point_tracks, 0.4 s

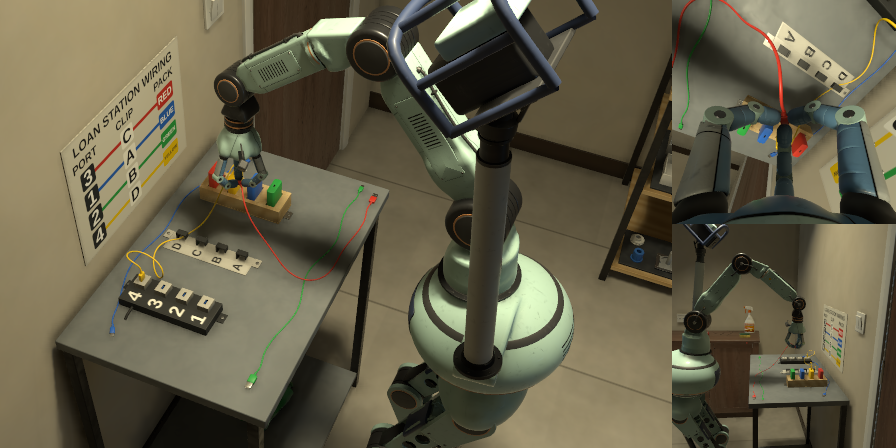R -208 -86 1866, -6 76 65, -94 -27 22, 10, tips 0 -13 133, 12 6 132, -10 7 131. Base. Camera 1435, 5 -71 -70
0: (238.0, 137.0, 1.788)
1: (244.9, 184.6, 1.863)
2: (232.2, 181.0, 1.870)
3: (0.000, -0.013, 0.133)
4: (0.012, 0.006, 0.132)
5: (-0.010, 0.007, 0.131)
base: (0.000, 0.000, 0.000)

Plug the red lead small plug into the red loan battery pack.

0: (218.1, 121.0, 1.871)
1: (219.7, 169.3, 1.938)
2: (214.4, 165.1, 1.949)
3: (0.000, -0.011, 0.131)
4: (0.009, 0.002, 0.129)
5: (-0.010, 0.006, 0.130)
